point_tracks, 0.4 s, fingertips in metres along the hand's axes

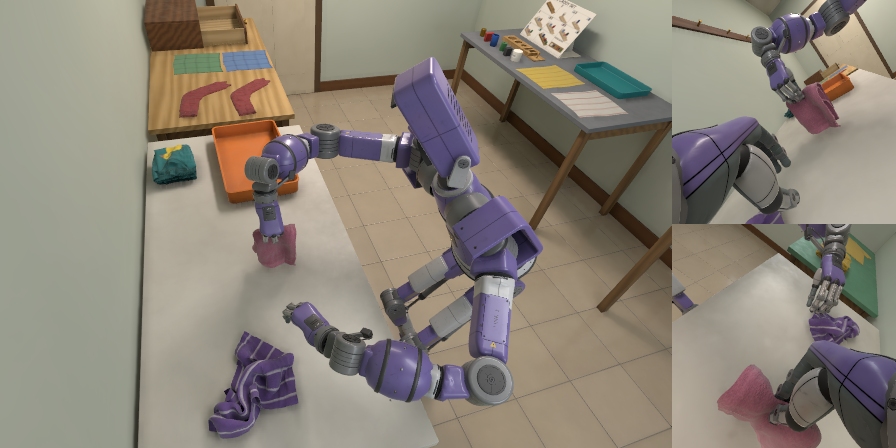R -182 33 1188, -14 44 89, 25 88 -40, 3, tips 16 29 126, 21 48 125, 8 47 125, -13 47 122. L -90 256 1045, -35 36 87, 56 82 -12, 30, tips 15 -24 125, 21 -69 126, 4 -70 125, -12 -69 122. Base. Camera 1034, 5 -70 -71
0: (274.0, 215.7, 1.082)
1: (273.1, 230.7, 1.193)
2: (274.6, 237.7, 1.184)
3 thumb: (0.016, 0.029, 0.126)
4 index: (0.021, 0.048, 0.125)
5 middle: (0.008, 0.047, 0.125)
6 ring: (-0.013, 0.047, 0.122)
10: (314.3, 313.6, 0.941)
11: (305.6, 329.3, 1.042)
12: (295.1, 313.0, 1.048)
13 thumb: (0.015, -0.024, 0.125)
14 index: (0.021, -0.069, 0.126)
15 middle: (0.004, -0.070, 0.125)
16 ring: (-0.012, -0.069, 0.122)
base: (0.000, 0.000, 0.000)

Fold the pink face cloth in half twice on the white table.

0: (272.1, 207.5, 1.098)
1: (271.1, 221.6, 1.211)
2: (272.4, 227.6, 1.204)
3 thumb: (0.020, 0.070, 0.108)
4 index: (0.018, 0.029, 0.115)
5 middle: (0.005, 0.038, 0.120)
10: (314.4, 313.4, 0.941)
11: (305.7, 329.2, 1.042)
12: (295.2, 312.9, 1.048)
13 thumb: (0.015, -0.025, 0.125)
14 index: (0.021, -0.069, 0.125)
16 ring: (-0.012, -0.070, 0.122)
